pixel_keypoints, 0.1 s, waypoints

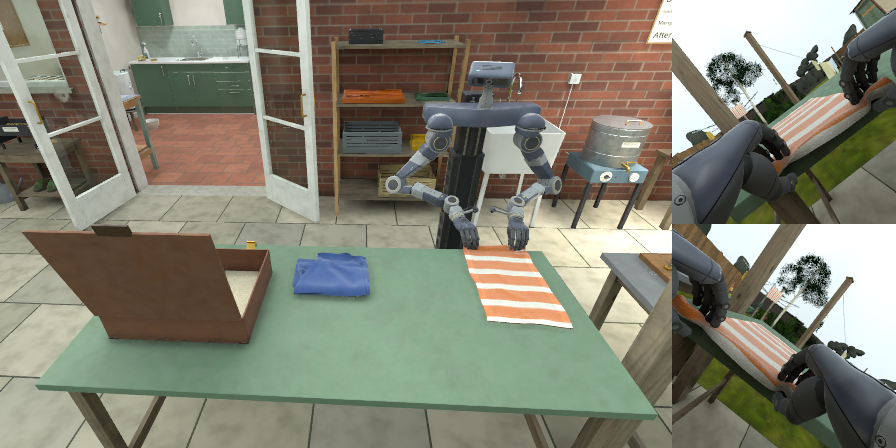R 603 100 1614, 13 99 -8, 10 -10 -99, 18, tips 16 33 122, 21 66 125, 4 67 124, -12 64 122, -27 66 110. L 770 102 1604, -17 98 -6, 21 10 97, 27, tips 15 -27 124, 21 -68 125, 4 -69 125, -13 -66 122, -28 -68 109. Base. Camera 1744, -2 -85 -52

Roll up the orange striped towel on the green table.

R630492500633532492635532503t503524491i499483496m500492498r500496500l500496500 L677493500672533493675533501t500496500i500506500m500507500r500506500l500505500 B501501500
